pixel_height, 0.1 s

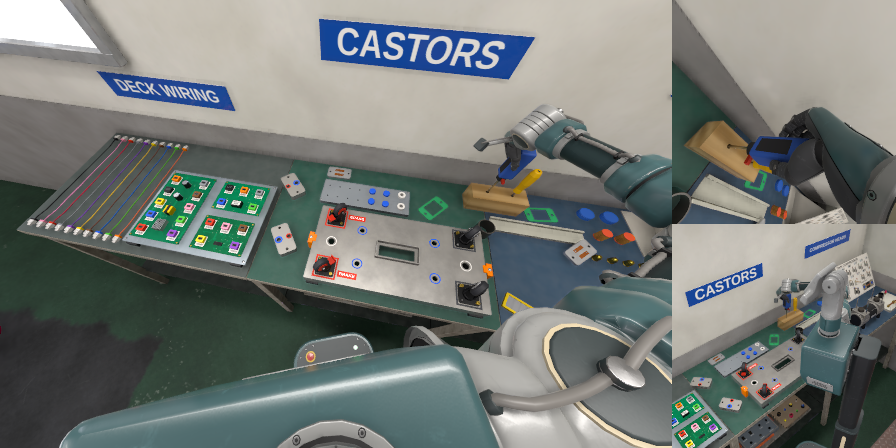R 537 495 503, 49 87 -11, 20 1 98, 35, tips 17 22 124, 21 73 125, 4 72 125, -12 71 122, -27 88 110. Base. Head -10 60. Camera 719, 0 87 50, 100 0 0

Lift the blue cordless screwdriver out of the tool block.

R518151256500499500485t501541482i500476492m500486495r501493498l500500500 B500500500 E501500
